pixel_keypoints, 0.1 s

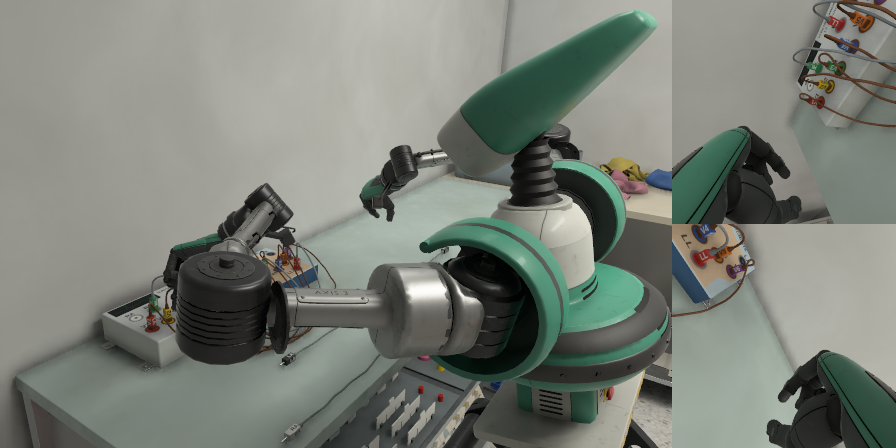R 118 -21 1398, 31 64 71, -80 -23 56, 11, tips 15 28 124, 15 65 125, 6 43 74, -10 40 66, -21 39 60. L -253 137 924, -33 93 -15, 83 22 -51, 11, tips 15 -28 124, 15 -65 126, 6 -44 74, -10 -40 66, -22 -39 60. Base. Camera 1419, 2 -94 -34

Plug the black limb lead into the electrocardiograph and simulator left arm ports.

R545440508565483511552479514t500500500i500501501m500500499r500500499l500500499 L388531491361632476350624474t501500500i500500500m500500500r500500500l500500500 B500500500
